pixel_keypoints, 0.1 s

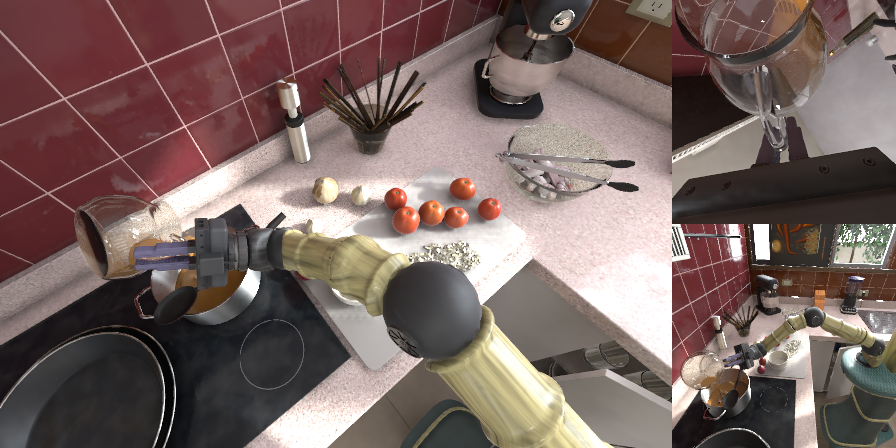R -298 53 468, -91 4 -42, -14 91 39, 11. Camera 1602, -6 -52 -85

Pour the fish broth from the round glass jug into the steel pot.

R391541505308536505309554495
